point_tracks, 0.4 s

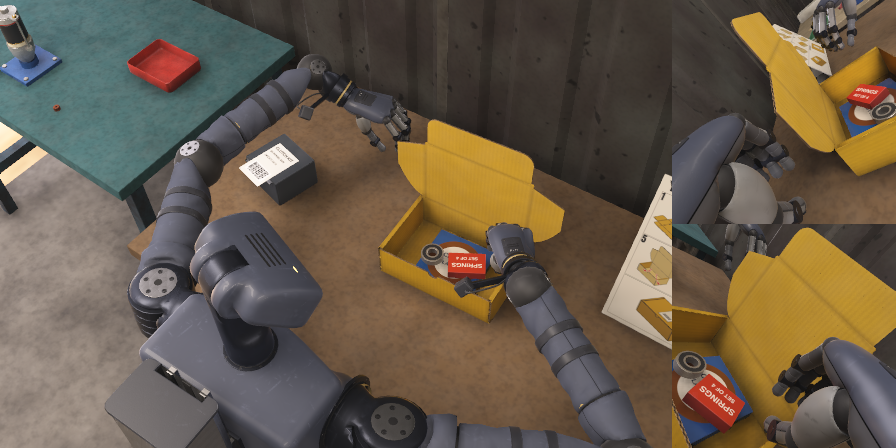R 299 58 1516, 6 26 96, -9 -96 27, 21, tips 15 28 124, 21 63 125, 4 65 125, -13 64 122, -28 67 109. L 115 -165 1706, 42 69 59, -80 -2 60, 27, tips 15 -23 125, 21 -65 125, 4 -66 125, -13 -66 121, -28 -68 110. Base. Camera 1370, -9 -63 -77
0: (503.3, 238.1, 1.400)
1: (496.1, 264.4, 1.510)
2: (493.0, 243.3, 1.521)
3: (0.015, 0.028, 0.124)
4: (0.021, 0.063, 0.125)
5: (0.004, 0.065, 0.125)
6: (-0.013, 0.064, 0.122)
7: (-0.028, 0.067, 0.109)
10: (367.1, 100.3, 1.635)
11: (380.4, 145.2, 1.720)
12: (399.3, 144.2, 1.692)
13: (0.015, -0.023, 0.125)
14: (0.021, -0.065, 0.125)
15: (0.004, -0.066, 0.125)
16: (-0.013, -0.066, 0.121)
17: (-0.028, -0.068, 0.110)
base: (0.000, 0.000, 0.000)

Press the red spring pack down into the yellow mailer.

0: (467.2, 233.7, 1.466)
1: (464.9, 249.8, 1.582)
2: (464.9, 232.1, 1.587)
3: (0.015, 0.031, 0.124)
4: (0.021, 0.062, 0.125)
5: (0.004, 0.062, 0.126)
6: (-0.013, 0.062, 0.122)
7: (-0.028, 0.065, 0.109)
10: (367.1, 99.8, 1.635)
11: (383.4, 144.5, 1.715)
12: (396.2, 143.9, 1.696)
13: (0.015, -0.029, 0.125)
14: (0.021, -0.063, 0.125)
15: (0.004, -0.063, 0.125)
16: (-0.013, -0.064, 0.121)
17: (-0.028, -0.065, 0.110)
